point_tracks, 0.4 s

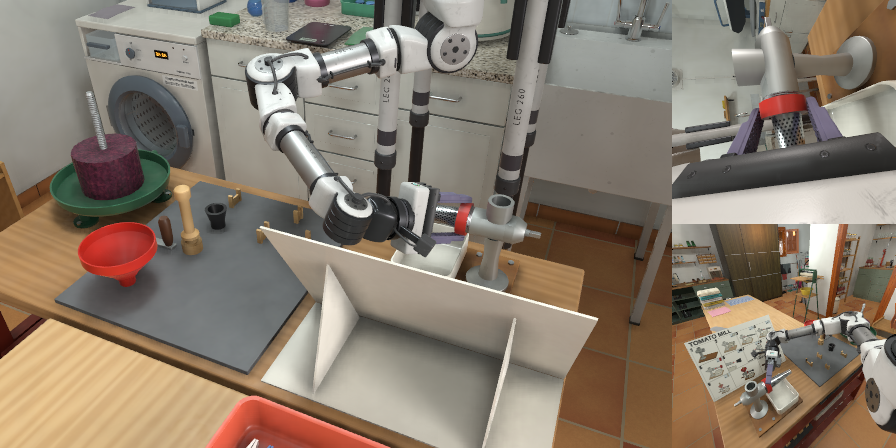R 212 -11 1012, 87 -1 50, -14 96 26, 57. Base. Camera 1558, -1 -81 -58
0: (401.7, 217.2, 0.953)
1: (462.7, 195.3, 1.002)
2: (454.1, 238.0, 1.022)
base: (0.000, 0.000, 0.000)

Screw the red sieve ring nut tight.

0: (401.3, 218.2, 0.954)
1: (463.3, 191.4, 1.001)
2: (453.1, 241.8, 1.026)
